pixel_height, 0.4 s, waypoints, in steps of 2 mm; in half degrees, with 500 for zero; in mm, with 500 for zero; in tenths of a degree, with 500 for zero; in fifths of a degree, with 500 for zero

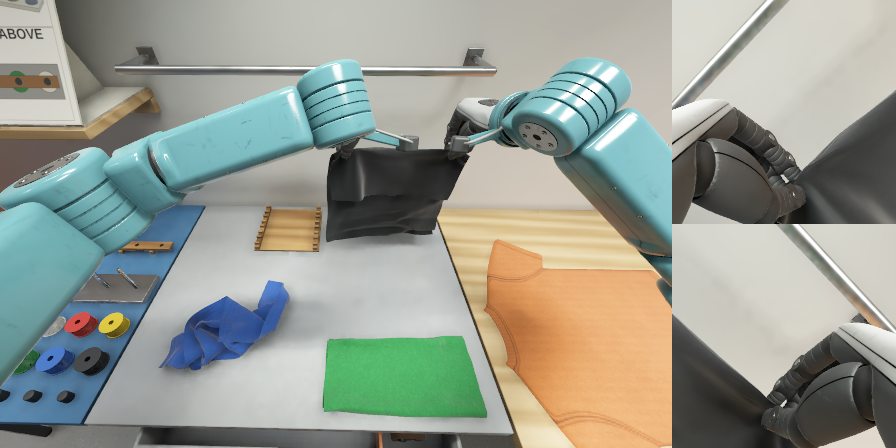R 216 244 434, 0 93 38, 1 -38 93, 0, tips 16 42 123, 20 55 125, 4 53 124. L 18 245 438, 0 93 37, -1 37 -93, 0, tips 15 -42 123, 22 -55 125, 4 -55 124. Base. Head 0 45. Camera 1292, 0 71 71, 100 0 0

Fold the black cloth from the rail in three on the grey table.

R452150524500500500501t501512496i500491497m500498499 L345150523t502489496i499508497m500503499 B458498500 E500500
